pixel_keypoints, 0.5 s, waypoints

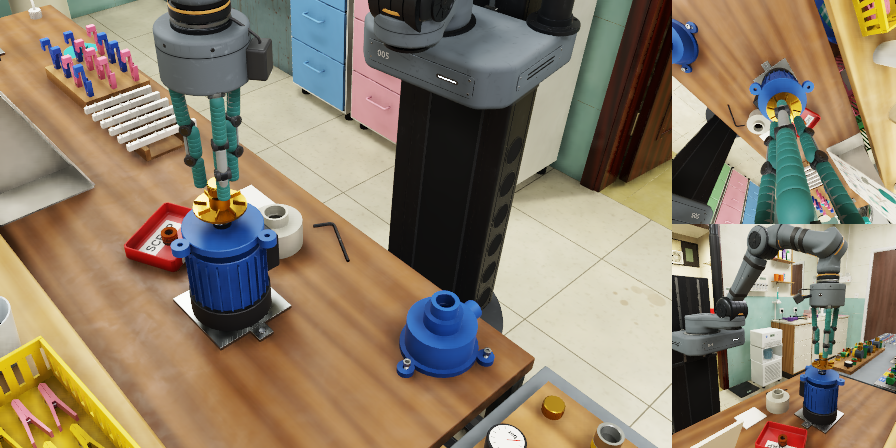R -143 -55 857, -2 77 63, -62 49 -61, 31. Base. Camera 732, 1 -77 -64

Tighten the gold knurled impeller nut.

R372299501385418500377444502 B500500500
